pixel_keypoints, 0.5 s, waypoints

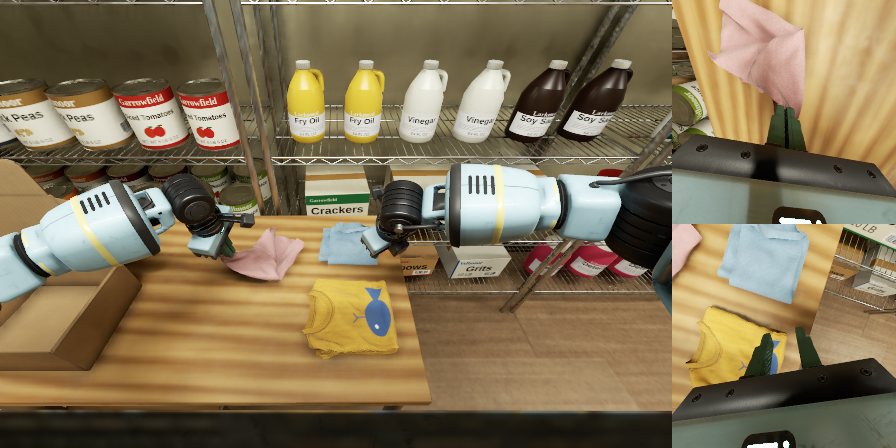R 112 62 630, 0 43 90, 87 -45 22, 32. L -267 68 645, 0 54 84, -18 82 -54, 2. Base. Head 0 44. Camera 1438, 0 -72 -69

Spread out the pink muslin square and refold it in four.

R550510488535553486547530495 L365518466381567461391552467 B500500500 E500500
